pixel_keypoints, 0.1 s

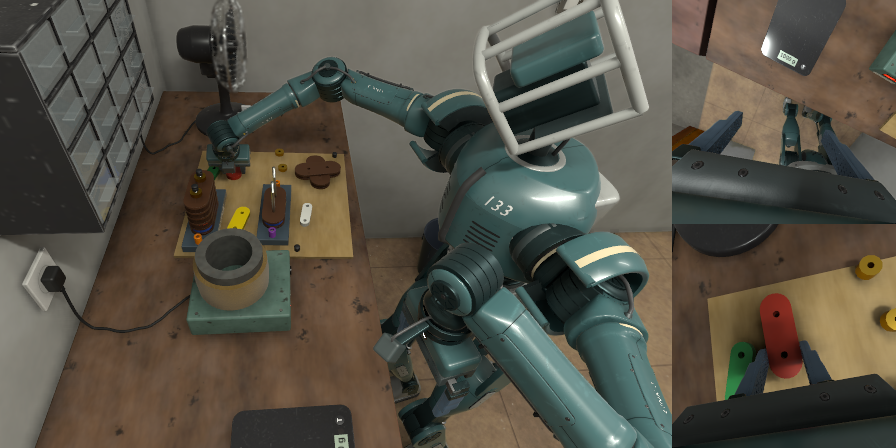R -299 -159 1262, -9 27 96, 99 -1 10, 43. L 122 200 607, -7 68 73, -30 -71 64, 110. Base. Camera 1747, 6 -69 -72

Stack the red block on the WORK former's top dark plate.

R392388494389414495407414494 B500500500
